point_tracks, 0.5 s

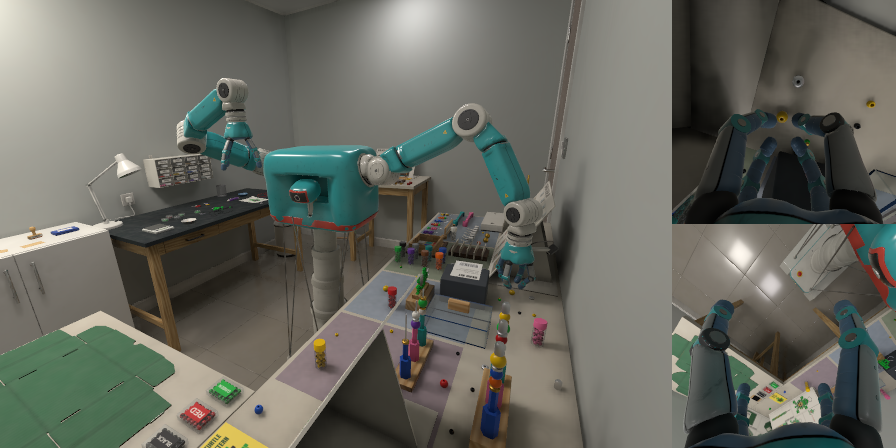R -296 -191 1000, 5 95 30, 85 12 -51, 126, tips 0 -73 123, 72 0 123, 0 72 123, -72 0 123. L 513 168 913, 8 93 36, 56 25 -79, 28, tips 0 21 123, 20 0 123, 0 -21 123, -21 0 123. Base. Camera 496, -5 -95 -29
0: (236.2, 123.2, 0.965)
1: (225.9, 162.4, 1.038)
2: (258.1, 163.3, 0.962)
3: (0.000, -0.073, 0.123)
4: (0.072, 0.000, 0.123)
5: (0.000, 0.072, 0.123)
6: (-0.072, 0.000, 0.123)
10: (517.4, 243.5, 0.870)
11: (520.8, 284.5, 0.894)
12: (504.0, 277.9, 0.932)
13: (0.000, 0.021, 0.123)
14: (0.020, 0.000, 0.123)
15: (0.000, -0.021, 0.123)
16: (-0.021, 0.000, 0.123)
base: (0.000, 0.000, 0.000)

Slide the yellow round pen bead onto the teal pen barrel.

0: (236.2, 123.2, 0.965)
1: (226.0, 162.4, 1.038)
2: (258.1, 163.3, 0.963)
10: (517.0, 248.7, 0.879)
11: (520.4, 289.1, 0.903)
12: (503.8, 282.4, 0.940)
